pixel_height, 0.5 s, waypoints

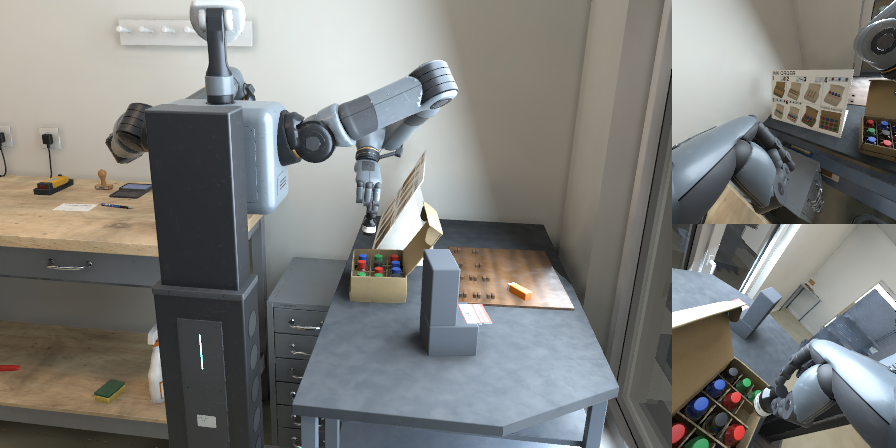R 92 506 1558, -7 99 -9, -2 -9 -100, 8, tips 16 29 123, 25 61 124, 6 45 63, -14 42 56. L -188 382 1803, 14 95 -29, -74 -9 -67, 0, tips 24 -44 80, 23 -47 124, 6 -44 75, -13 -40 67. Base. Camera 723, 0 33 94, 100 0 0

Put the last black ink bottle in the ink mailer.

R359238146495501489492t502510498i499492497m500500500r500500500 L271145342t500500500i500500500m500500500r500500500 B500500500
